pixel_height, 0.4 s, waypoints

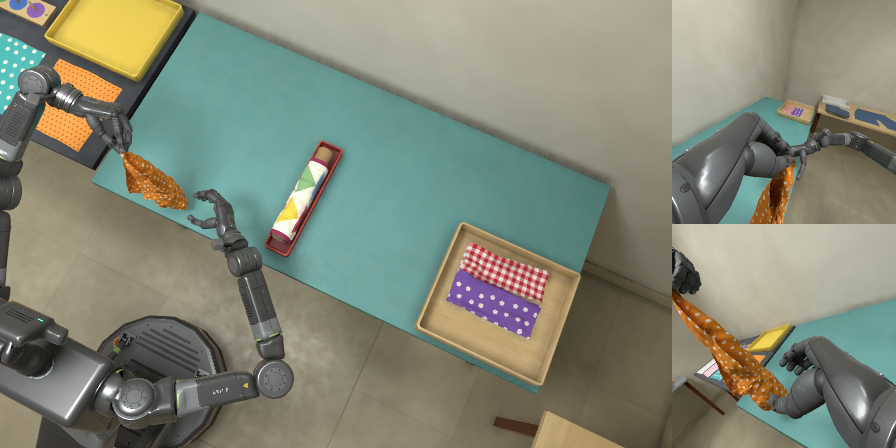R -372 1422 459, -88 34 32, 29 -14 95, 46, tips 14 16 124, 21 77 126, 4 77 125, -12 77 122, -28 79 110. L -497 1190 531, 33 63 -70, -94 21 -26, 0, tips 13 -41 124, 21 -49 125, 3 -49 127, -13 -47 122, -28 -49 109. Base. Camera 1626, 1 96 28, 100 -1 0

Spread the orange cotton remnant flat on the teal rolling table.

R195206204501501499499t500500500i500499500m500500500r500499500l500499500 L120147437500499500500t503486495i500508496m501506497r500500500l500500500 B500499500
